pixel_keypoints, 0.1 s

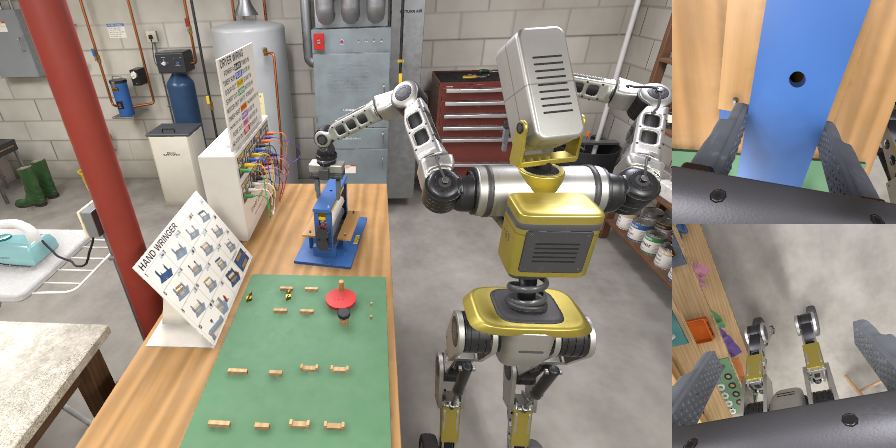R 594 -243 1307, 4 86 50, 100 1 -9, 110. L -26 -97 1409, 4 86 51, 97 9 -21, 58. Base. Camera 833, -4 -86 -50

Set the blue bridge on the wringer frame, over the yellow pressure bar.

R693328500 L490409501501458502482457500
